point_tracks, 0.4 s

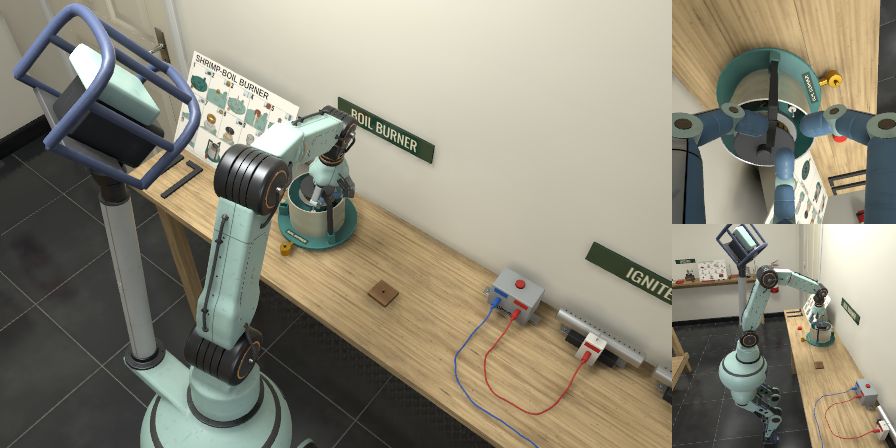R -26 -68 1536, -10 57 81, -99 -5 -9, 30, tips 0 -23 132, 20 12 132, -20 12 133. Base. Camera 1330, 0 -64 -76
0: (328.9, 164.7, 1.439)
1: (334.5, 196.3, 1.538)
2: (314.5, 195.2, 1.534)
3: (0.000, -0.023, 0.132)
4: (0.020, 0.012, 0.132)
5: (-0.020, 0.012, 0.133)
base: (0.000, 0.000, 0.000)

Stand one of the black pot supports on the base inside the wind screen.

0: (325.1, 161.7, 1.446)
1: (335.3, 192.7, 1.545)
2: (316.3, 198.1, 1.534)
